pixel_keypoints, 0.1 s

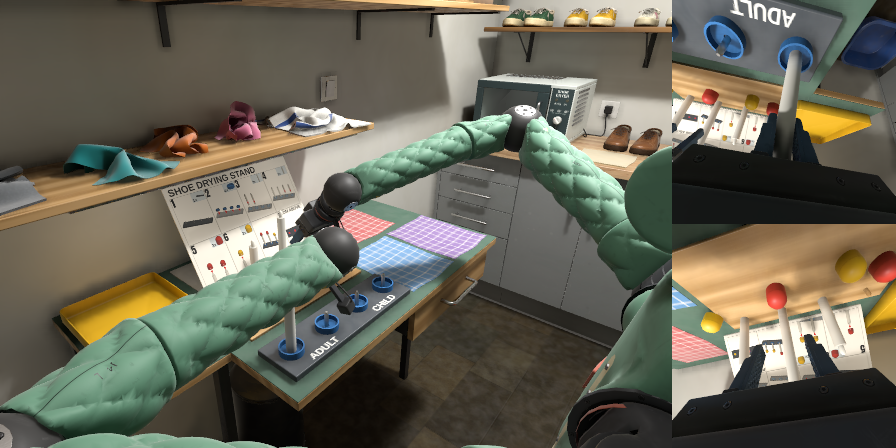R -84 36 1121, -47 52 71, -67 31 -67, 55. L -103 156 868, -47 51 72, -67 31 -67, 21. Base. Camera 645, 0 -91 -42

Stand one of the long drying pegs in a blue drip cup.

R488482500 L474578503445620510453613495 B500500500
